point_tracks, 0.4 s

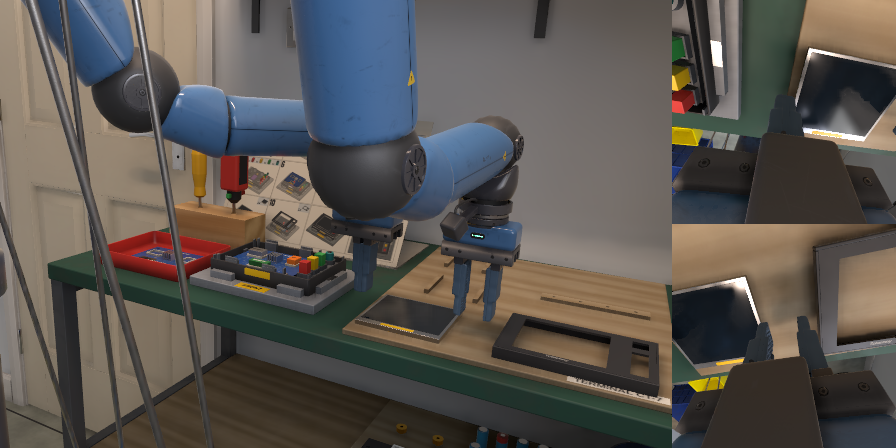R 191 114 830, -4 97 25, 89 15 -43, 30. L 41 86 901, -5 97 25, 89 15 -43, 0. Base. Camera 357, 4 -97 -25
0: (482.3, 221.7, 0.800)
1: (455.8, 302.3, 0.841)
2: (491.7, 309.8, 0.819)
10: (367.4, 202.1, 0.871)
11: (368.6, 281.9, 0.896)
12: (356.4, 279.3, 0.905)
base: (0.000, 0.000, 0.000)

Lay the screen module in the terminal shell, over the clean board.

0: (481.9, 224.7, 0.801)
1: (455.5, 305.0, 0.842)
2: (491.3, 312.6, 0.820)
10: (367.3, 207.6, 0.874)
11: (368.9, 286.9, 0.899)
12: (356.7, 284.3, 0.907)
